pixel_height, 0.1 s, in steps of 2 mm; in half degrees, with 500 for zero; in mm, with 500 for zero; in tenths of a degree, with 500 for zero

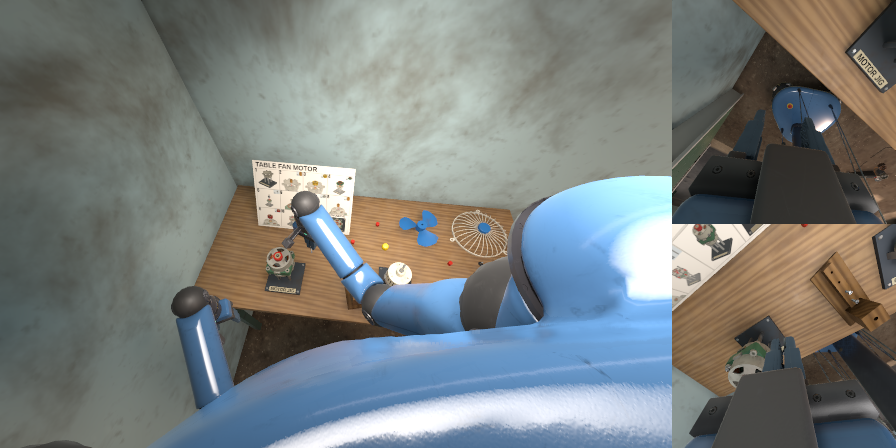R -82 747 393, 0 100 0, 88 0 -48, 8. L -342 808 152, 0 100 0, 93 0 37, 52. Base. Camera 1757, 0 84 54, 100 0 0

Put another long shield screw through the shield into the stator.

R297239513500521501492 L226320474 B500500500
